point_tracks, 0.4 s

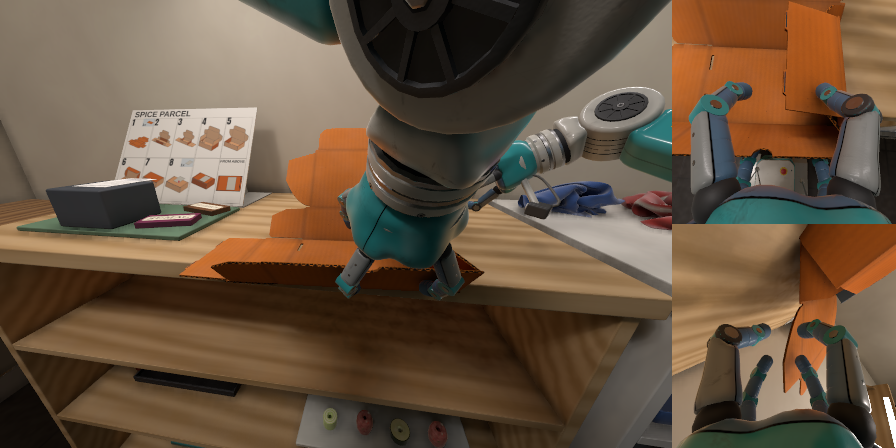R 199 -66 411, -79 30 53, -46 -86 -20, 43, tips 0 -28 123, 28 0 123, 0 28 123, -28 0 123. L 55 29 241, 6 46 89, 72 -64 28, 89, tips 0 52 123, 52 0 123, 0 -51 123, -51 0 123. Base. Camera 162, 0 -94 -33
0: (524.6, 157.6, 0.347)
1: (449.4, 202.3, 0.418)
2: (437.0, 171.6, 0.405)
3: (0.000, -0.028, 0.123)
4: (0.028, 0.000, 0.123)
5: (0.000, 0.028, 0.123)
6: (-0.028, 0.000, 0.123)
10: (414.1, 181.0, 0.135)
11: (417.5, 218.3, 0.256)
12: (350.4, 286.6, 0.226)
13: (0.000, 0.052, 0.123)
14: (0.052, 0.000, 0.123)
15: (0.000, -0.051, 0.123)
16: (-0.051, 0.000, 0.123)
base: (0.000, 0.000, 0.000)

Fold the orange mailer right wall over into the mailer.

0: (502.8, 158.4, 0.353)
1: (432.4, 202.5, 0.423)
2: (419.5, 172.1, 0.411)
4: (0.029, 0.000, 0.123)
6: (-0.029, 0.000, 0.124)
10: (413.4, 182.5, 0.136)
11: (416.0, 220.4, 0.257)
12: (350.7, 286.6, 0.227)
13: (0.000, 0.049, 0.123)
15: (0.000, -0.052, 0.123)
16: (-0.052, 0.000, 0.123)
